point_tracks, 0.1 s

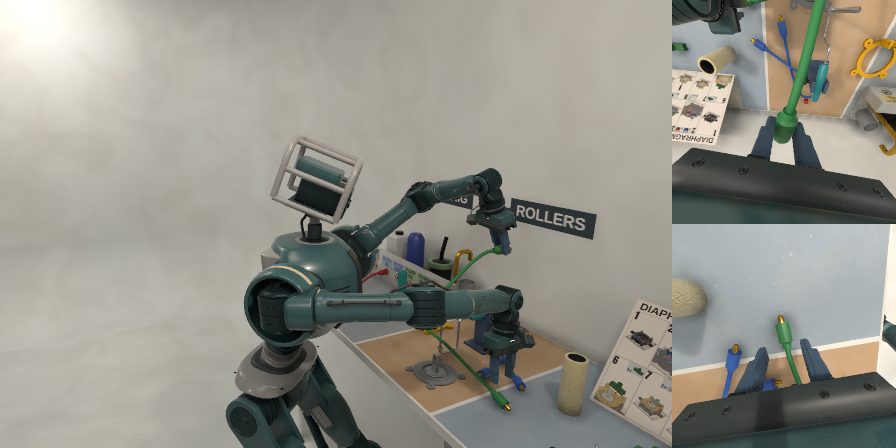R 430 393 1117, 1 98 18, -87 9 -48, 45. L 478 71 1237, 32 90 31, -30 -21 93, 25. Base. Camera 718, 1 -97 -23
0: (503.6, 331.0, 1.096)
1: (509.2, 371.3, 1.132)
2: (492.0, 377.8, 1.101)
10: (492.7, 209.9, 1.200)
11: (496.3, 245.7, 1.258)
12: (506.5, 249.8, 1.216)
base: (0.000, 0.000, 0.000)

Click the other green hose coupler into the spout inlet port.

0: (503.0, 343.8, 1.100)
1: (508.5, 383.2, 1.138)
2: (491.3, 390.2, 1.106)
10: (492.8, 210.0, 1.200)
11: (499.1, 246.9, 1.246)
12: (503.7, 248.7, 1.227)
